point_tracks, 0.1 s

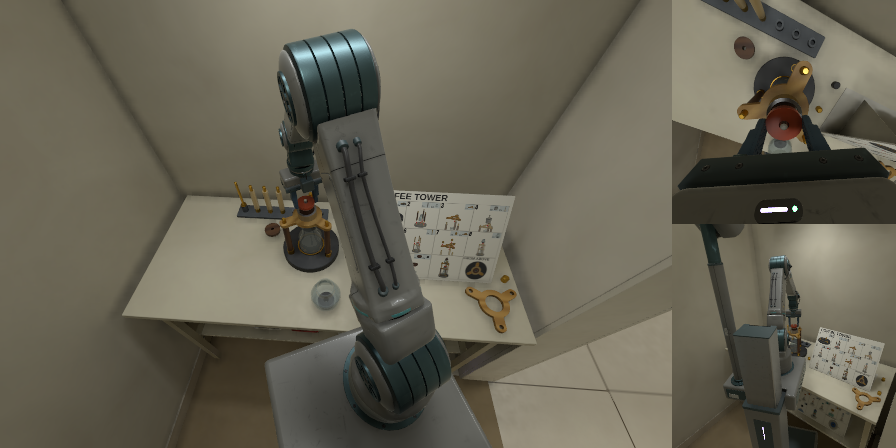R -89 -68 824, 0 62 78, 91 -33 26, 50. Base. Head -19 52. Camera 861, 0 -62 -79
0: (300.6, 168.3, 0.730)
1: (293.3, 203.6, 0.815)
2: (315.5, 196.2, 0.833)
base: (0.000, 0.000, 0.000)
head: (-0.338, 0.903)

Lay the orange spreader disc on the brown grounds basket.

0: (300.7, 169.5, 0.733)
1: (295.0, 204.0, 0.820)
2: (314.0, 197.7, 0.835)
